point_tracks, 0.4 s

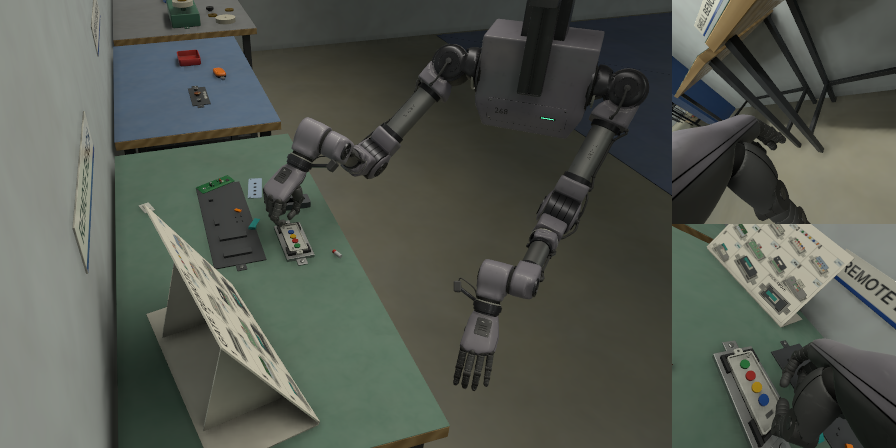R -125 -5 1471, -4 84 55, -68 38 -62, 6, tips 15 32 109, 22 61 110, 5 44 74, -11 40 66, -27 37 60. L 312 334 1416, 0 82 57, 40 -52 75, 96, tips 15 12 123, 26 -105 124, 5 -106 125, -16 -106 122, -40 -102 103. Base. Camera 1673, 0 -82 -57
0: (284.1, 178.3, 1.406)
1: (288.4, 219.0, 1.479)
2: (280.8, 222.8, 1.463)
3: (0.015, 0.032, 0.109)
4: (0.022, 0.061, 0.110)
5: (0.005, 0.044, 0.074)
6: (-0.011, 0.040, 0.066)
7: (-0.027, 0.037, 0.060)
10: (472.8, 326.7, 1.348)
11: (471.6, 346.8, 1.459)
12: (460.0, 380.8, 1.372)
13: (0.015, 0.012, 0.123)
14: (0.026, -0.105, 0.124)
15: (0.005, -0.106, 0.125)
16: (-0.016, -0.106, 0.122)
17: (-0.040, -0.102, 0.103)
base: (0.000, 0.000, 0.000)

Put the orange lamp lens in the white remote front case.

0: (282.7, 168.7, 1.447)
1: (275.7, 213.0, 1.498)
2: (266.3, 212.3, 1.486)
3: (0.015, 0.033, 0.109)
6: (-0.012, 0.040, 0.065)
10: (473.0, 326.7, 1.348)
11: (471.7, 346.8, 1.460)
12: (460.2, 380.7, 1.372)
